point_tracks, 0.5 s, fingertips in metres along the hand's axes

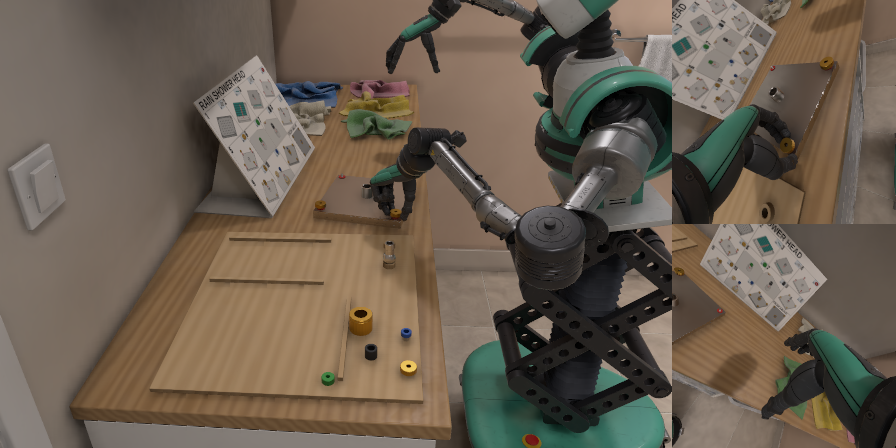R 201 -403 1495, 3 87 49, -99 -2 10, 96, tips 15 -12 123, 21 106 124, 4 106 125, -13 107 122, -28 104 102. L 131 -27 1247, 4 87 48, 60 37 -71, 27, tips 17 -26 124, 23 -69 124, 5 -67 124, -10 -41 57, -22 -41 52. Base. Camera 625, -3 -87 -49
0: (414.3, 19.5, 1.437)
1: (435.2, 67.6, 1.489)
2: (390.1, 67.9, 1.501)
3 thumb: (0.015, -0.012, 0.123)
4 index: (0.021, 0.106, 0.124)
5 middle: (0.004, 0.106, 0.125)
6 ring: (-0.013, 0.107, 0.122)
7 little: (-0.028, 0.104, 0.102)
10: (396.0, 159.2, 1.188)
11: (402.8, 214.5, 1.230)
12: (388.0, 206.8, 1.263)
13 thumb: (0.017, -0.026, 0.124)
14 index: (0.023, -0.069, 0.124)
15 middle: (0.005, -0.067, 0.124)
16 ring: (-0.010, -0.041, 0.057)
17 little: (-0.022, -0.041, 0.052)
base: (0.000, 0.000, 0.000)

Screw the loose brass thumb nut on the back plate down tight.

0: (414.1, 19.6, 1.437)
1: (435.1, 67.7, 1.490)
2: (390.0, 68.0, 1.501)
10: (396.2, 158.7, 1.188)
11: (407.3, 210.6, 1.242)
12: (383.4, 209.2, 1.252)
13 thumb: (0.015, -0.023, 0.125)
14 index: (0.023, -0.069, 0.125)
15 middle: (0.006, -0.070, 0.125)
16 ring: (-0.010, -0.040, 0.065)
17 little: (-0.021, -0.039, 0.058)
